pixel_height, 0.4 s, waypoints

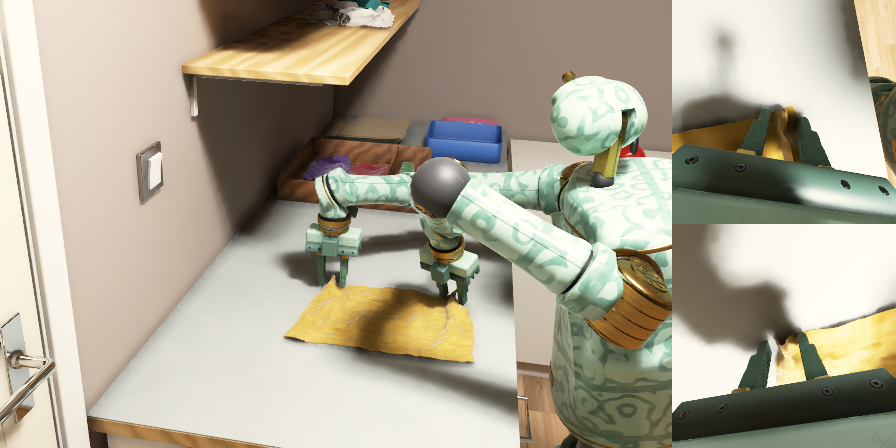R 13 724 1387, 0 100 1, 98 0 -21, 34. L 265 721 1327, 22 94 28, 77 1 -63, 34. Base. Camera 740, 1 39 92, 100 -3 0

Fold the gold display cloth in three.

R310276018499501500500 L474299023501502499500
